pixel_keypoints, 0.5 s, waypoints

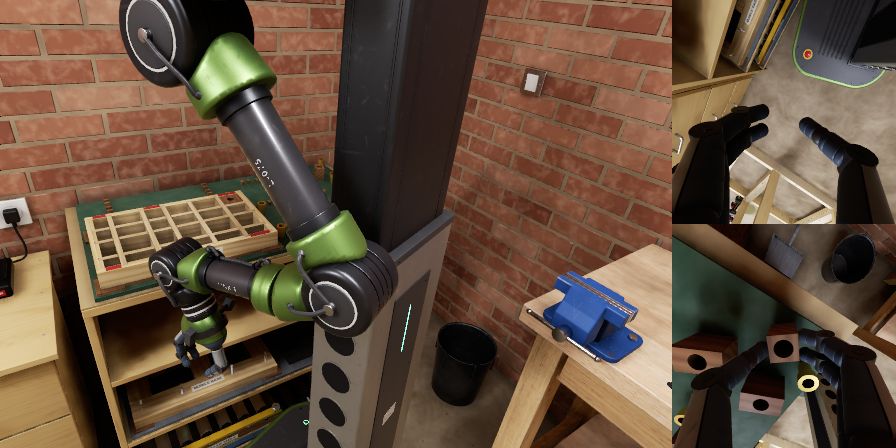R 142 -86 1401, -4 83 55, 92 24 -29, 29, tips 0 -24 145, 12 23 147, -12 23 147. L -269 277 852, -25 79 57, 83 47 -29, 32, tips 0 25 145, 12 -24 146, -12 -24 146. Base. Camera 1513, 7 -87 -49

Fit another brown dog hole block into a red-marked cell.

R546398490538448489547451493t500516494i500488496m500487496 L369648501373718500354696500t500500500i500499501m500499501 B500500500
